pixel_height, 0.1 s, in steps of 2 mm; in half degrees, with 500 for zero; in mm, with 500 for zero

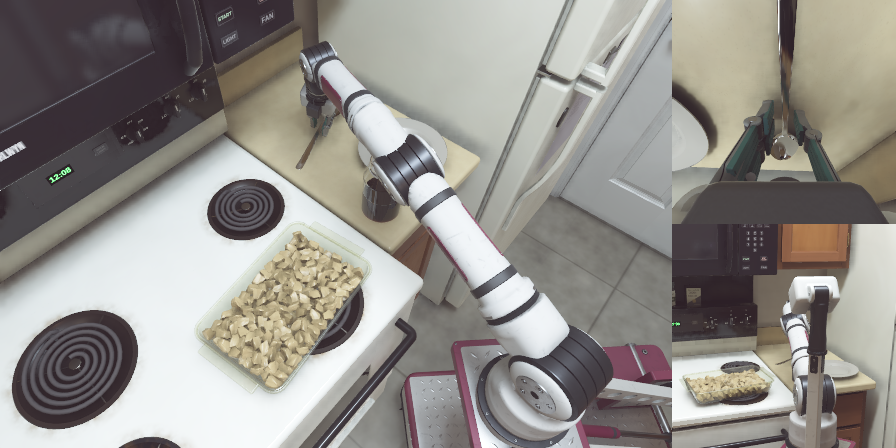R -40 825 911, -2 96 29, -93 -13 36, 25. Camera 1780, 0 81 58, 100 0 0

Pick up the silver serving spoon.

R320123476500500499500
